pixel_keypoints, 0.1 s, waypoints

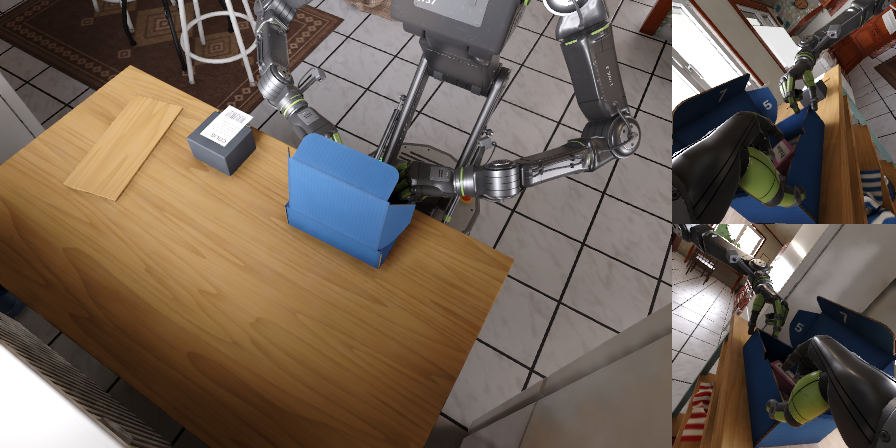R -2 -145 1061, 35 79 50, 53 28 -80, 29, tips 16 16 124, 15 77 125, 6 43 75, -10 41 66, -22 39 60. L 137 -75 1018, -54 36 77, 83 41 38, 48, tips 15 -4 124, 15 -91 125, 7 -43 74, -10 -40 66, -21 -39 60. Base. Camera 918, 0 -52 -85

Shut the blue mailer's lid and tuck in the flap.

R460308485t500500500i500499500m500500500r500500499l500500500 L621409456594459464567439459t499500500i500500500m500500500r500500500l500500500 B501500500
